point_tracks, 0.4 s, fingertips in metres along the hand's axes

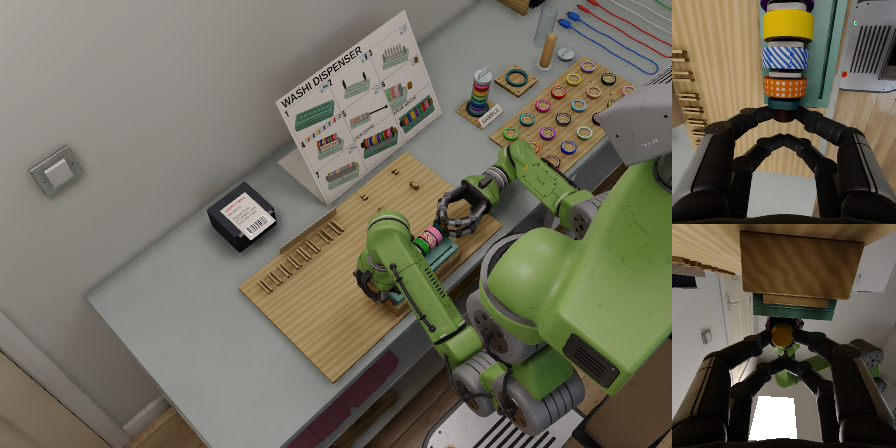R 245 -3 1582, -73 60 -34, 69 65 -33, 19, tips 19 -19 146, 18 16 146, -18 5 146, -18 -5 145. L 84 134 1520, -5 44 90, 68 67 -29, 19, tips 19 17 145, 18 -18 145, -18 -4 145, -18 5 145. Base. Camera 1462, -5 -53 -84
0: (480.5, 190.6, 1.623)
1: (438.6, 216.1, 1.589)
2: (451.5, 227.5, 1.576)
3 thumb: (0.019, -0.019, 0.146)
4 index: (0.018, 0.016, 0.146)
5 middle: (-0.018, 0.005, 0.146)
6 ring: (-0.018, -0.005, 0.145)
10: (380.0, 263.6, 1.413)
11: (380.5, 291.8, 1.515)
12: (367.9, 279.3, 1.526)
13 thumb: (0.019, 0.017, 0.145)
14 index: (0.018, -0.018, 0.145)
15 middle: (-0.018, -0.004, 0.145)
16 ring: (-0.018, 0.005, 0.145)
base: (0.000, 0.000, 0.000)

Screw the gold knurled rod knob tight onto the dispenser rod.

0: (480.3, 190.9, 1.623)
1: (441.0, 218.7, 1.586)
2: (448.7, 225.6, 1.579)
3 thumb: (0.019, 0.002, 0.137)
4 index: (0.018, -0.013, 0.132)
5 middle: (-0.018, -0.020, 0.130)
6 ring: (-0.018, 0.021, 0.130)
10: (379.8, 263.6, 1.413)
11: (377.9, 289.4, 1.517)
12: (370.1, 281.7, 1.524)
13 thumb: (0.019, -0.014, 0.128)
14 index: (0.017, 0.026, 0.116)
15 middle: (-0.018, 0.038, 0.110)
16 ring: (-0.018, -0.037, 0.110)
